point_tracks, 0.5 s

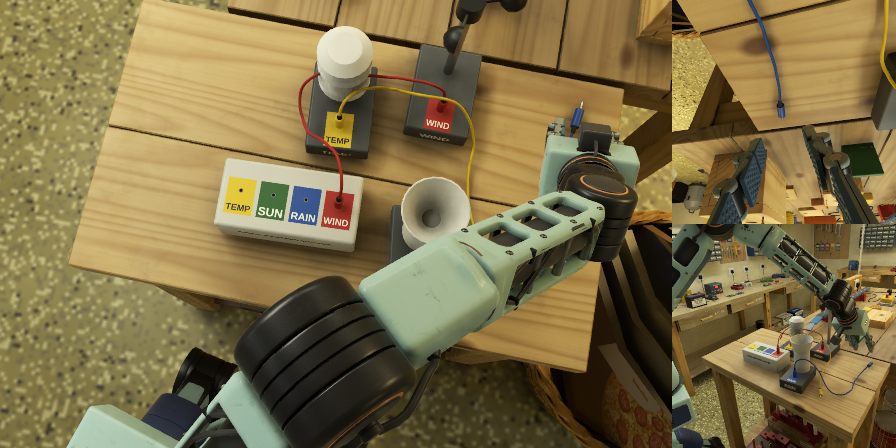R 315 -115 954, 25 -39 89, -96 -17 20, 44. Base. Camera 1025, 0 -21 -98
0: (584.6, 163.0, 0.847)
1: (606.4, 137.4, 0.947)
2: (555.0, 130.0, 0.960)
base: (0.000, 0.000, 0.000)

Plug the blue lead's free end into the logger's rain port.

0: (582.7, 172.8, 0.913)
1: (601.5, 142.7, 1.011)
2: (556.5, 127.2, 1.016)
